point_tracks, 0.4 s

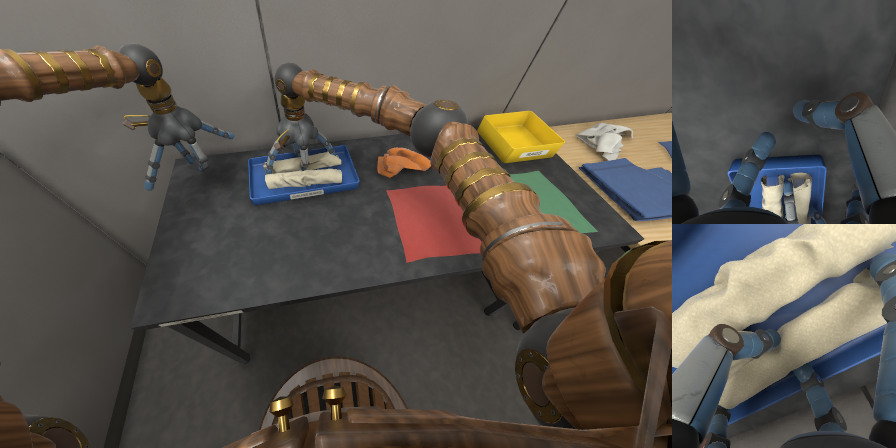R -122 -219 920, 0 58 81, -38 -75 54, 27, tips 0 -19 179, 117 -2 176, -2 27 181, -119 0 175. L -438 -191 810, 0 58 81, -80 -49 34, 36, tips 0 28 179, 146 0 158, 0 -28 179, -144 0 159. Base. Head -10 54. Camera 653, 0 -58 -81
0: (296.4, 132.0, 0.823)
1: (302.5, 165.5, 0.908)
2: (298.5, 157.2, 0.933)
3: (0.000, -0.019, 0.179)
4: (0.117, -0.002, 0.176)
5: (-0.002, 0.027, 0.181)
6: (-0.119, 0.000, 0.175)
10: (175.7, 128.0, 0.712)
11: (189.3, 158.2, 0.820)
12: (200.3, 165.5, 0.800)
13: (0.000, 0.028, 0.179)
14: (0.146, 0.000, 0.158)
15: (0.000, -0.028, 0.179)
16: (-0.144, 0.000, 0.159)
base: (0.000, 0.000, 0.000)
head: (-0.172, 0.942)

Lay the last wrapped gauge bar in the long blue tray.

0: (296.4, 131.6, 0.822)
1: (303.5, 167.2, 0.901)
2: (297.5, 155.0, 0.938)
3: (0.000, -0.034, 0.179)
4: (0.147, 0.000, 0.156)
5: (0.000, 0.034, 0.179)
6: (-0.145, 0.000, 0.158)
10: (175.7, 127.9, 0.712)
11: (189.3, 158.2, 0.820)
12: (200.4, 165.4, 0.800)
13: (0.000, 0.028, 0.178)
16: (-0.146, 0.000, 0.158)
